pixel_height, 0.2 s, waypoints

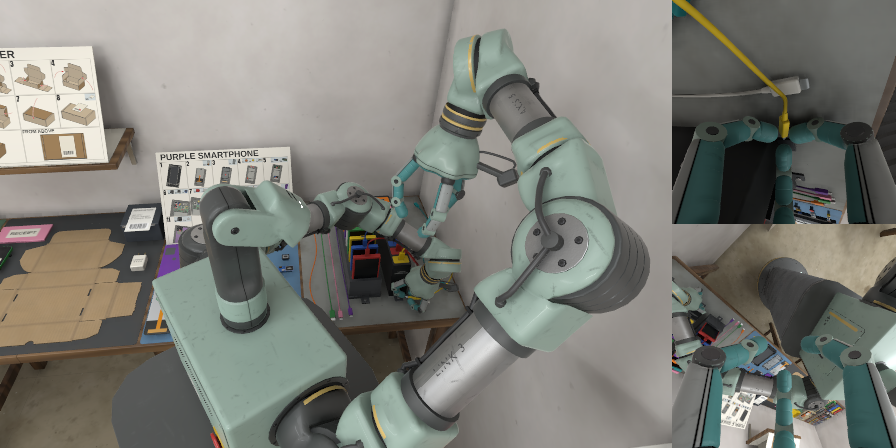R 141 439 522, -22 97 -13, -84 -26 -47, 44, tips 0 -30 147, 26 15 146, -26 15 146. L 224 995 822, -25 93 26, 37 34 -86, 16, tips 0 15 132, 14 -8 133, -14 -8 133. Base. Camera 1002, 1 66 75, 100 -2 0

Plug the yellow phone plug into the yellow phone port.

R421217563500500500501t500500500i500500500m500500500 L406296006501500501494t500498502i496502500m504502500 B500500500
